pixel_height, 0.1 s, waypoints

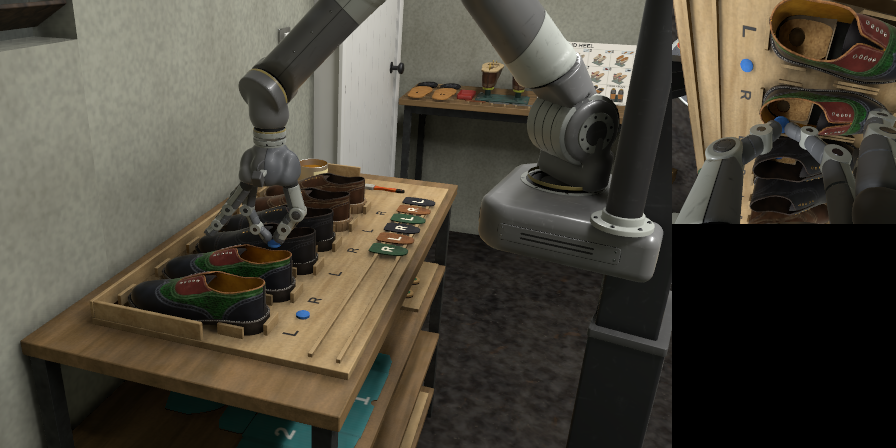R -115 495 1139, 0 100 0, -98 0 20, 3, tips 0 -15 176, 30 113 166, 0 11 178, -30 111 167. Base. Camera 641, 1 39 92, 100 -2 0

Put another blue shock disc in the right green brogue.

R266237133500514501497t500504498i500503497m500496498r500500500 B501500500
